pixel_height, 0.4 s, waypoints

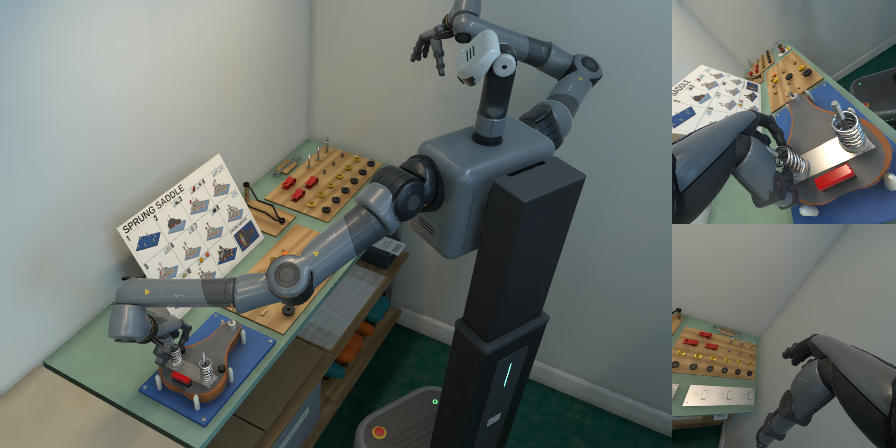R 299 787 1777, 0 100 0, -54 0 84, 96, tips 17 -13 122, 29 106 123, 6 107 125, -18 107 121. L -349 1192 1012, 0 100 0, -35 0 -94, 20, tips 17 -21 108, 26 -71 109, 6 -44 74, -13 -40 66. Base. Camera 1287, 2 62 79, 100 -3 0

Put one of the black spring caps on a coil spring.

R428063501 L171346114500500500502t500503500i500497500m500500501r500500501 B500500500
